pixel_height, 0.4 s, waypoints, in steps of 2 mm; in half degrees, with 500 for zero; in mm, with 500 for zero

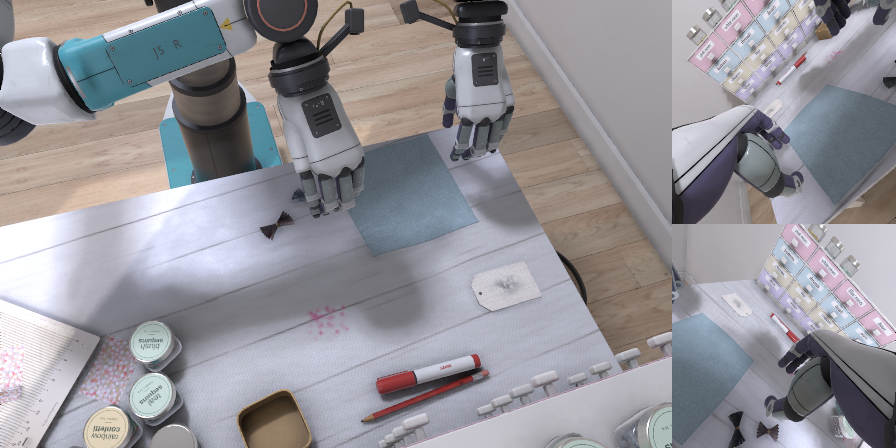R 24 535 352, 0 100 0, 47 0 -88, 44, tips 15 15 122, 21 75 123, 4 75 123, -12 75 120, -28 80 107. L 201 581 466, 0 100 0, -17 0 98, 44, tips 15 -15 122, 21 -75 123, 4 -75 123, -12 -75 120, -28 -81 107. Camera 1405, 4 88 48, 100 -5 0

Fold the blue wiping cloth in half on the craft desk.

R352171411500490500488t500507498i500492499m500494499r500496500l500493501 L442152402499503500489t500492498i500508499m500505499r500504500l500507501
